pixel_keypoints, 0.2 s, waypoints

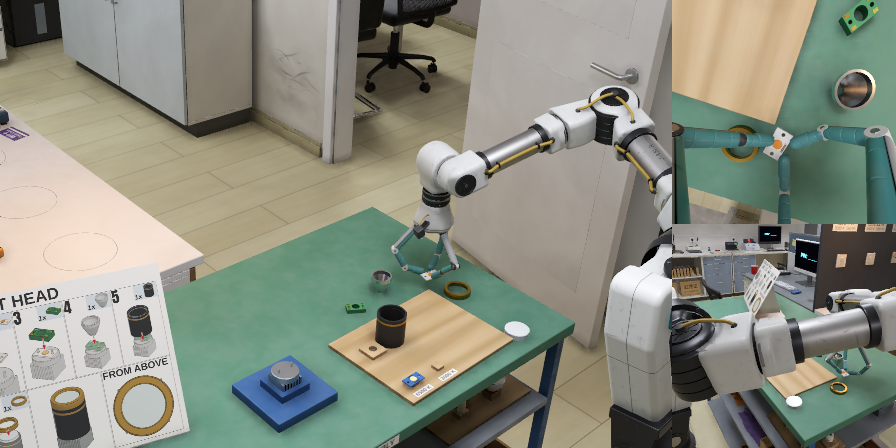R 199 127 2084, -4 86 51, -53 -45 72, 21, tips 0 -21 167, 12 8 167, -14 8 166. Base. Camera 1170, 4 -86 -51

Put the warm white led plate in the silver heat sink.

R583498485585576486575565484t500504498i499497499m500498500
